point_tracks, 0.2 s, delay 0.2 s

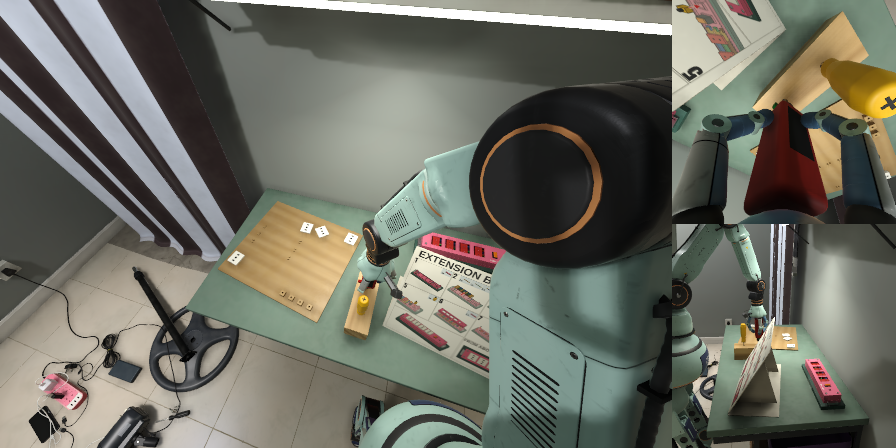R 103 162 695, 1 57 82, -100 -5 4, 38, tips 0 -22 143, 19 20 144, -32 0 143. Base. Camera 803, 0 -61 -79
0: (375.8, 260.4, 0.596)
1: (380.2, 279.1, 0.694)
2: (360.2, 277.9, 0.696)
3: (0.000, -0.022, 0.143)
4: (0.019, 0.020, 0.144)
5: (-0.032, 0.000, 0.143)
base: (0.000, 0.000, 0.000)

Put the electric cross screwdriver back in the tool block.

0: (375.7, 260.7, 0.595)
1: (386.3, 279.6, 0.692)
2: (354.5, 277.7, 0.696)
3: (0.000, -0.043, 0.145)
4: (0.037, 0.023, 0.146)
5: (-0.044, 0.022, 0.146)
